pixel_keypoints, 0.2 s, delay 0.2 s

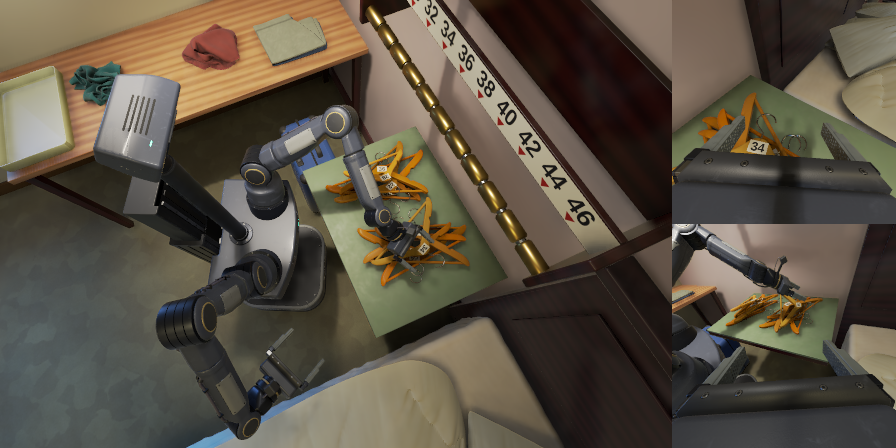R -88 349 888, 62 -55 56, 74 64 -20, 110. L 294 106 1086, 72 58 38, -56 81 -16, 110. Base. Camera 1966, -4 -32 -95

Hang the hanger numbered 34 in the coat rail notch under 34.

R437735500452658500485708500 L554532494576576498582522510 B500500500
